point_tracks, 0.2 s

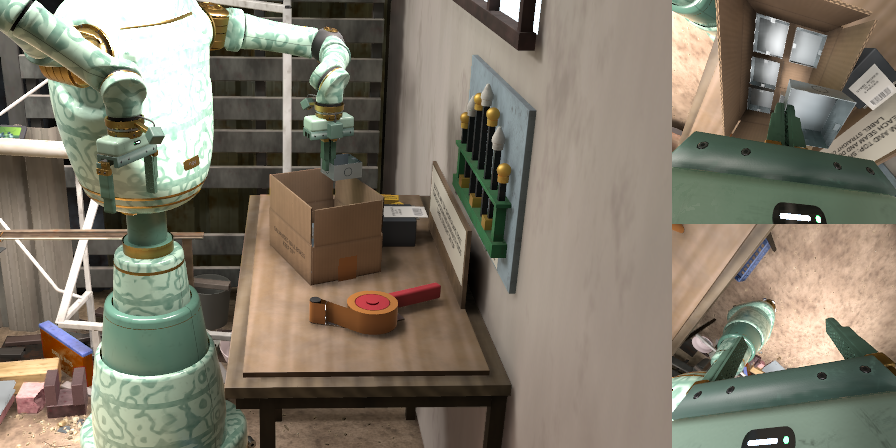R -380 -52 1560, -1 93 37, -44 33 -83, 110. L -19 -142 2016, -2 92 38, 90 -15 41, 2. Base. Camera 1693, 2 -92 -38
0: (124.9, 132.6, 1.515)
1: (152.3, 184.7, 1.614)
2: (107.1, 206.1, 1.506)
10: (328.0, 115.4, 1.970)
11: (331.1, 163.5, 2.021)
12: (322.9, 164.6, 2.012)
base: (0.000, 0.000, 0.000)

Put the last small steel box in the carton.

0: (124.8, 132.6, 1.515)
1: (152.2, 184.7, 1.614)
2: (107.1, 206.1, 1.506)
10: (327.9, 125.9, 1.980)
11: (330.8, 173.5, 2.030)
12: (323.1, 174.6, 2.021)
